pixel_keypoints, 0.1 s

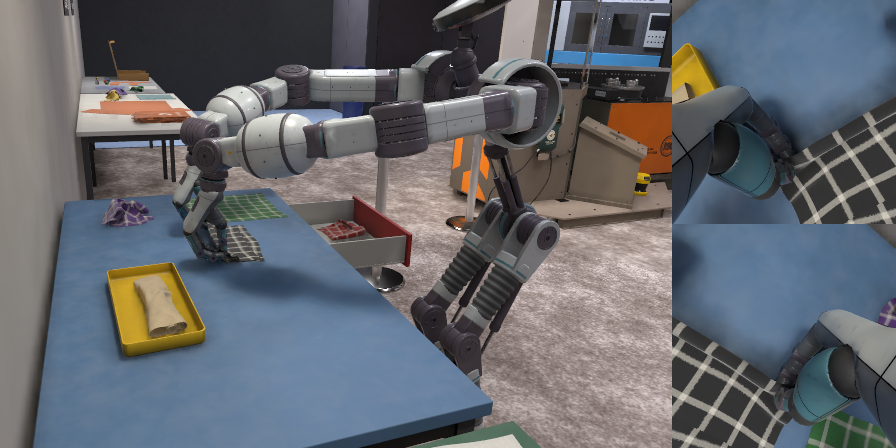R -370 -7 1653, 42 78 47, -83 54 -15, 0, tips 21 51 151, 28 69 154, 5 64 152. L -292 66 1460, 43 78 45, 83 -54 15, 0, tips 24 -54 151, 31 -72 154, 6 -67 153. Base. Camera 1433, 4 -94 -33

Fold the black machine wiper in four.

R349444499374491499368497499t504526488i501480492m501495497 L360480500388533500382539500t502477489i498520492m501505497 B500500500
